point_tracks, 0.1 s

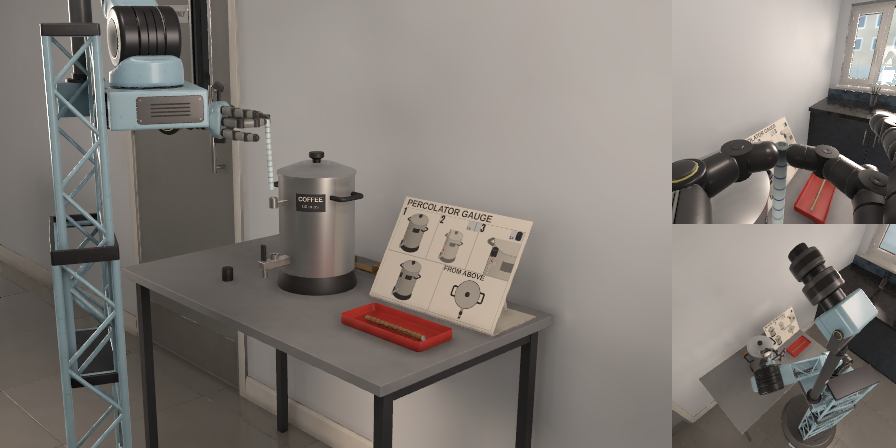R -190 -276 2219, 96 7 -28, -29 24 -93, 6, tips 0 -17 158, 30 94 176, 0 12 161, -30 95 176. Base. Camera 1519, 0 -97 -24
0: (223.7, 118.8, 2.253)
1: (266.4, 119.9, 2.231)
2: (262.9, 121.1, 2.208)
3: (0.000, -0.017, 0.158)
4: (0.030, 0.094, 0.176)
5: (0.000, 0.012, 0.161)
6: (-0.030, 0.095, 0.176)
base: (0.000, 0.000, 0.000)

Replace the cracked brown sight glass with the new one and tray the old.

0: (225.3, 123.3, 2.231)
1: (269.5, 123.7, 2.224)
2: (267.9, 124.7, 2.205)
3: (0.000, -0.005, 0.150)
5: (0.000, -0.006, 0.149)
